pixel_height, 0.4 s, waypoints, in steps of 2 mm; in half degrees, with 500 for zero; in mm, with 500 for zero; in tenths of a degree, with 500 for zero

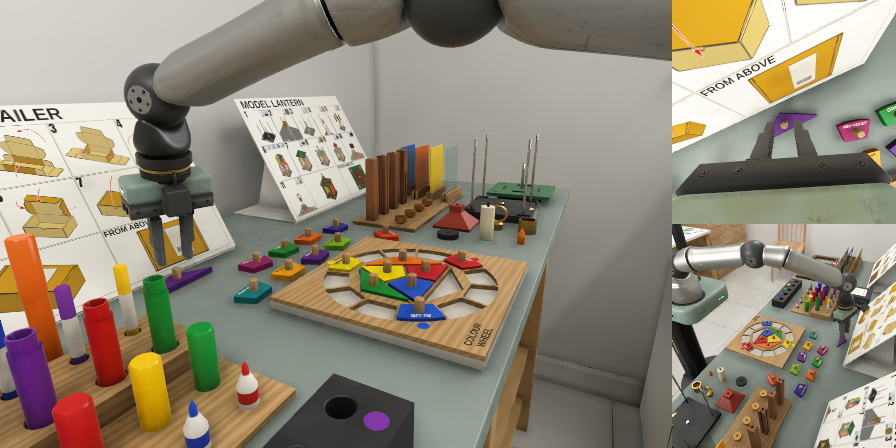R -246 209 573, -11 98 14, 79 0 62, 28. Base. Camera 1040, -1 29 96, 100 3 0

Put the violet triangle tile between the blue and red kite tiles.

R176266404500500501500 B500500500
